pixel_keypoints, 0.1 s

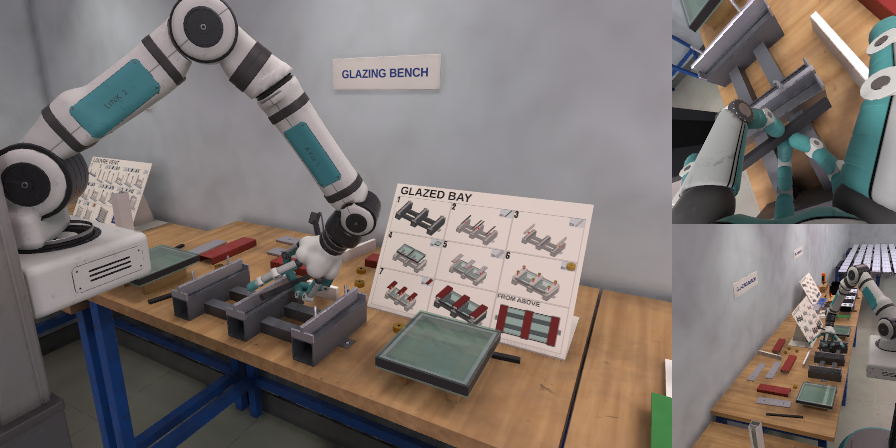R -92 133 1034, -55 61 57, 64 75 -19, 11, tips 0 -13 132, 112 -36 129, 8 12 132, -7 12 131, -111 -37 130. Base. Camera 512, -2 -95 -30

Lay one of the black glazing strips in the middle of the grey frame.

R481543503452583507458593509t500503497i500500500m499497498r501497497l499500499 B500500500
